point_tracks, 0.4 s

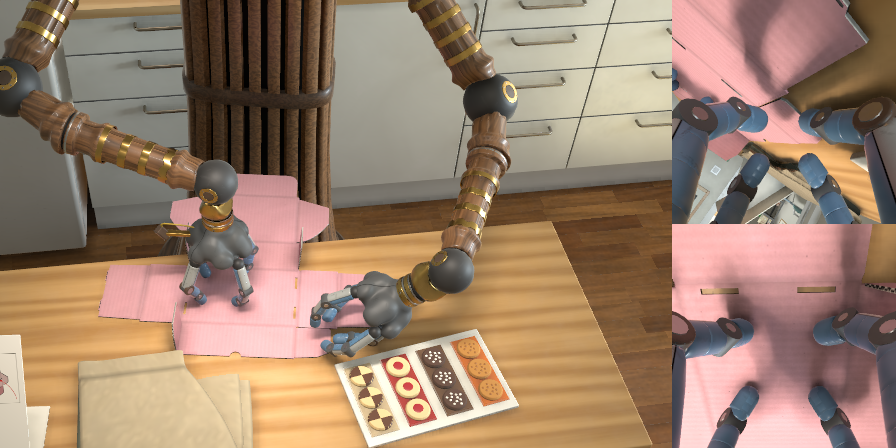R -232 123 1962, -5 70 71, 73 -46 51, 78, tips 0 -49 179, 49 -1 178, 0 48 178, -48 -1 178. L -12 204 1874, -78 42 47, 63 56 54, 46, tips 0 32 178, 33 0 179, 0 -34 179, -33 0 179. Base. Camera 2365, 5 -70 -71
0: (218.0, 242.7, 1.877)
1: (201.0, 295.7, 1.937)
2: (239.1, 271.8, 1.987)
3: (0.000, -0.049, 0.179)
4: (0.049, -0.001, 0.178)
5: (0.000, 0.048, 0.178)
6: (-0.048, -0.001, 0.178)
10: (378.4, 304.8, 1.818)
11: (339.4, 337.2, 1.891)
12: (318.0, 320.1, 1.856)
13: (0.000, 0.032, 0.178)
14: (0.033, 0.000, 0.179)
15: (0.000, -0.034, 0.179)
16: (-0.033, 0.000, 0.179)
base: (0.000, 0.000, 0.000)

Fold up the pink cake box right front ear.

0: (218.0, 247.0, 1.886)
1: (202.9, 298.4, 1.949)
2: (237.5, 276.4, 1.994)
3: (0.000, -0.044, 0.178)
4: (0.042, 0.000, 0.177)
5: (0.000, 0.041, 0.177)
6: (-0.041, 0.000, 0.177)
10: (378.1, 306.0, 1.818)
11: (339.9, 338.8, 1.893)
12: (317.3, 321.0, 1.856)
13: (0.000, 0.035, 0.180)
14: (0.034, 0.000, 0.178)
15: (0.000, -0.033, 0.179)
16: (-0.033, 0.000, 0.178)
